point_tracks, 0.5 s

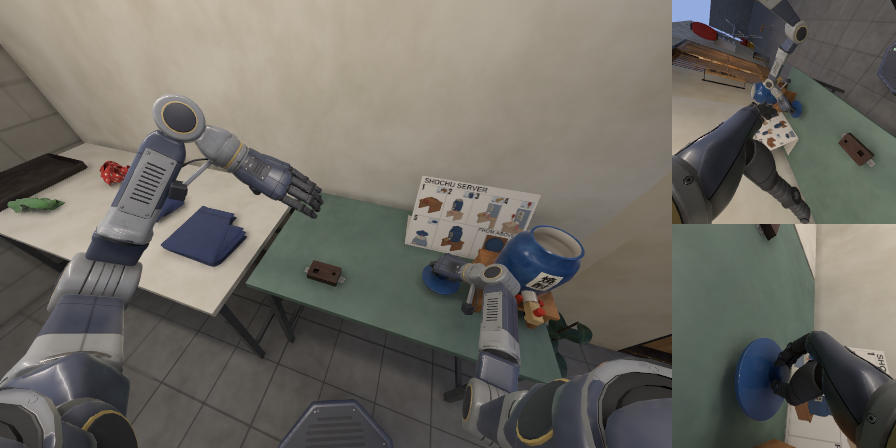R 385 181 811, 29 34 89, -79 -44 42, 20, tips 16 28 124, 25 61 126, 7 65 125, -10 40 61, -21 40 55. L -115 -47 514, 17 32 93, -90 -34 28, 96, tips 15 32 111, 21 -125 112, 4 -126 112, -12 -126 109, -29 -120 89. Base. Camera 785, 0 -69 -72
0: (446.7, 267.5, 0.704)
1: (446.8, 275.9, 0.803)
2: (436.0, 270.1, 0.820)
3: (0.016, 0.028, 0.124)
4: (0.025, 0.061, 0.126)
5: (0.007, 0.065, 0.125)
6: (-0.010, 0.040, 0.061)
7: (-0.021, 0.040, 0.055)
10: (259.5, 175.5, 0.402)
11: (264.2, 194.7, 0.530)
12: (306.6, 210.5, 0.498)
13: (0.015, 0.032, 0.111)
14: (0.021, -0.125, 0.112)
15: (0.004, -0.126, 0.112)
16: (-0.012, -0.126, 0.109)
17: (-0.029, -0.120, 0.089)
base: (0.000, 0.000, 0.000)

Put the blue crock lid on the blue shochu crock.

0: (465.3, 243.0, 0.611)
1: (460.6, 254.8, 0.713)
2: (452.6, 250.9, 0.723)
3: (0.019, 0.058, 0.113)
4: (0.021, 0.042, 0.119)
5: (0.006, 0.050, 0.119)
6: (-0.010, 0.041, 0.057)
7: (-0.021, 0.040, 0.052)
10: (258.8, 175.8, 0.401)
11: (263.8, 194.9, 0.529)
12: (306.2, 210.7, 0.497)
13: (0.015, 0.031, 0.111)
16: (-0.013, -0.126, 0.109)
17: (-0.029, -0.121, 0.088)
